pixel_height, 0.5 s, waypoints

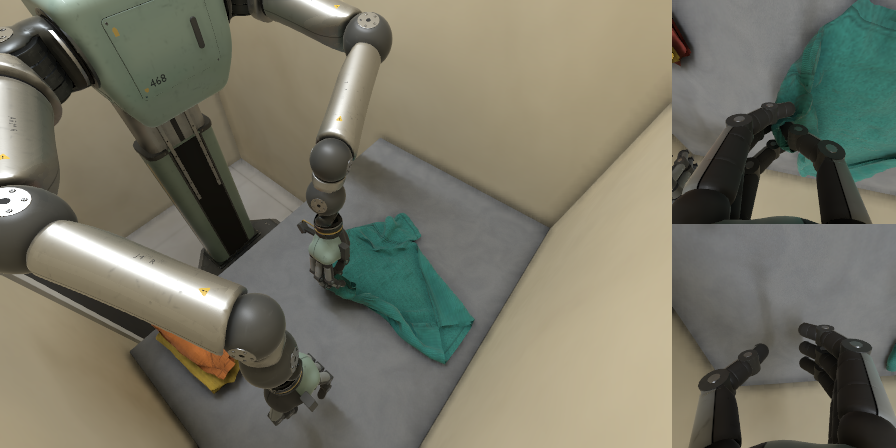R -74 675 78, 9 99 -9, 68 0 74, 35, tips 0 -27 145, 23 25 147, 0 25 146, -23 25 147. L -18 696 326, 4 95 -30, 72 18 67, 0, tips 0 2 143, 23 3 143, 0 -14 149, -23 7 143. Base. Camera 785, -1 82 57, 100 2 0

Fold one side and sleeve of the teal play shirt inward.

R301395110501500499500t500500500i500500500m500501500r500500500 L325289069499500500500t500489494m500514495r500499500 B500500500
